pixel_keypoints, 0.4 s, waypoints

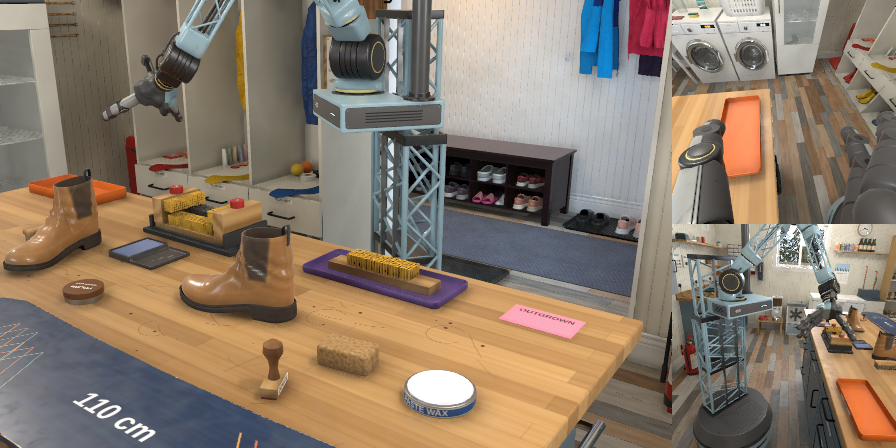R -565 -317 1968, -59 35 73, 72 -17 67, 152, tips 0 -93 176, 30 119 161, 0 90 178, -30 119 161. Base. Camera 530, -1 -95 -31

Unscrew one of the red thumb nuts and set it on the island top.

R319303497276333500329335495t500506500i500506495m500495500r500506495 B500500500
